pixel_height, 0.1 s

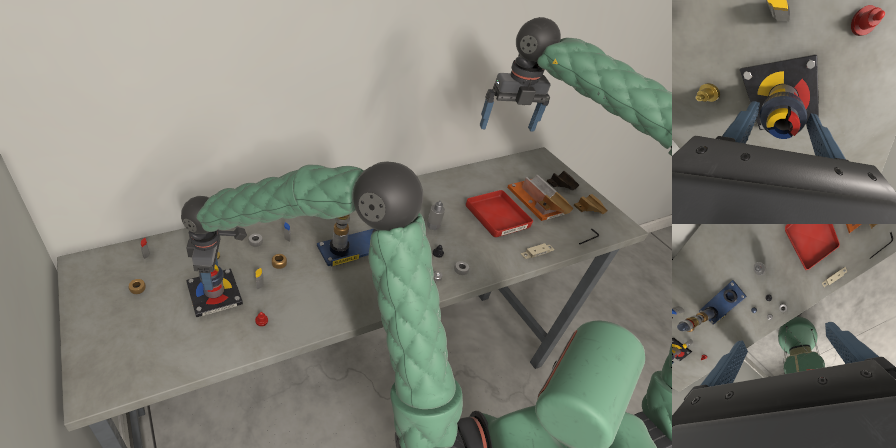R 457 621 1036, 0 100 0, 100 0 3, 110. L -258 997 844, 0 100 0, 1 0 -100, 68. Base. Camera 1078, 5 69 73, 100 -7 0

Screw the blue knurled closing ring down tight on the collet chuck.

R507123457 L210273081500445500500 B500500500
